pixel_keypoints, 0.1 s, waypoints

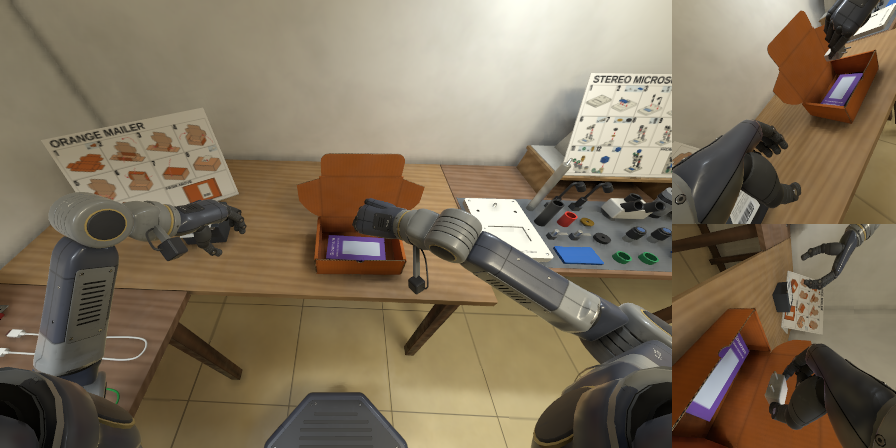R 84 -4 597, 6 -10 99, -99 -16 5, 22, tips 14 20 124, 15 67 125, 6 45 63, -10 43 56, -22 42 51. L -242 35 542, 8 57 82, -52 72 -45, 53, tips 15 -13 124, 21 -81 125, 4 -80 125, -12 -82 121, -28 -84 109. Base. Head 0 48. Camera 1360, 0 -67 -74

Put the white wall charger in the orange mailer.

R527517578527507565517505561t501516497i502485496m500500500r500500500l501499500 L364472500380542497405503503t500501500i500500500m500501500r500500500l501501500 B500500499 E501500
